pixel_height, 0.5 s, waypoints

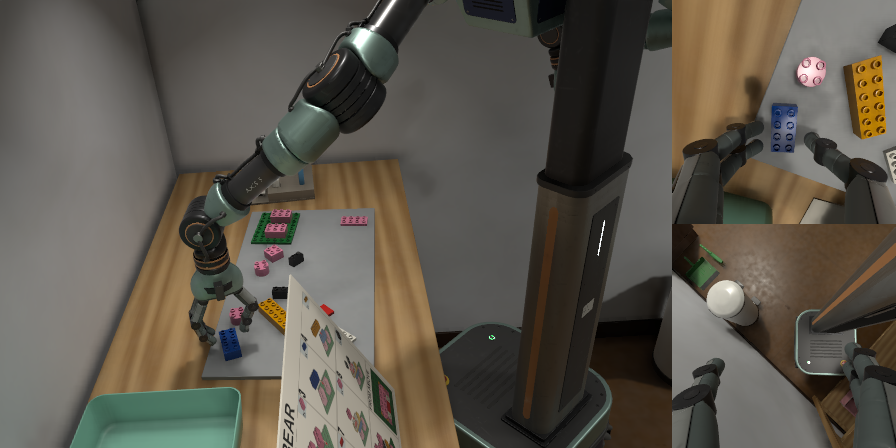R 545 676 1432, 27 94 -21, -69 3 -72, 126, tips 0 -75 146, 12 74 147, -12 74 147. L -255 783 879, 0 100 1, 95 0 30, 44, tips 0 31 146, 12 -30 147, -12 -31 147. Base. Camera 839, -4 54 84, 100 7 0

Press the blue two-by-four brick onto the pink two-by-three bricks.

R578123164500500500500 L228337034500500500496t500498500i500502500m500503500
